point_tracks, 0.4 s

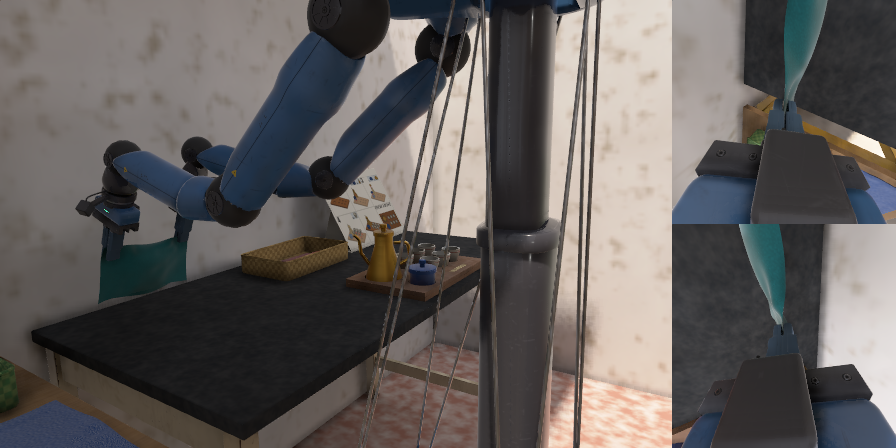R -388 30 1330, -28 89 37, -79 -43 44, 2. L -496 64 1167, -28 88 37, 79 43 -44, 6. Base. Camera 1255, -3 -98 -18
0: (189.0, 191.4, 1.286)
1: (183.4, 236.8, 1.325)
2: (177.6, 233.0, 1.335)
10: (116.9, 202.9, 1.123)
11: (113.5, 254.6, 1.162)
12: (106.4, 249.1, 1.173)
base: (0.000, 0.000, 0.000)

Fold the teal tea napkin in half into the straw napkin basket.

0: (193.7, 184.1, 1.322)
1: (182.4, 225.6, 1.367)
2: (177.2, 221.4, 1.373)
10: (128.9, 194.4, 1.153)
11: (119.2, 242.2, 1.197)
12: (111.6, 235.4, 1.206)
